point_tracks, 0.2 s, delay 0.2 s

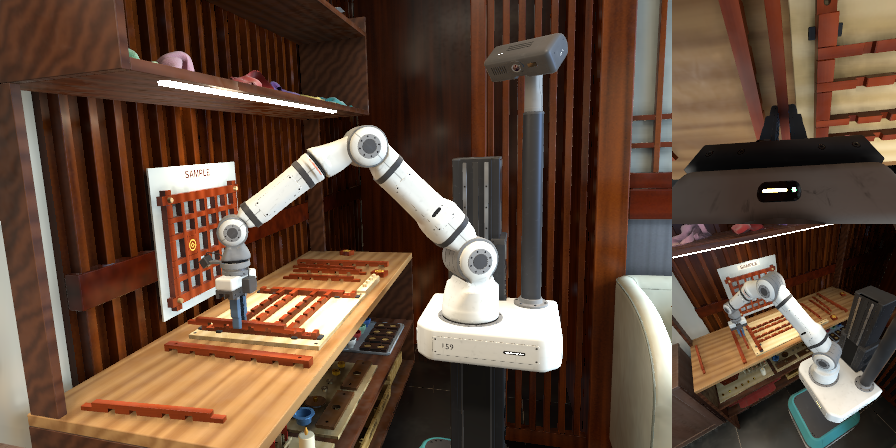R -232 236 1172, 5 99 15, 34 -15 93, 13. Base. Camera 455, -5 -99 -15
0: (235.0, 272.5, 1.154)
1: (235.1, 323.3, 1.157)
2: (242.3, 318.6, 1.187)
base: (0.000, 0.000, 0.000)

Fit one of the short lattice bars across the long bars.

0: (255.7, 257.2, 1.230)
1: (257.3, 304.1, 1.239)
2: (261.0, 301.6, 1.257)
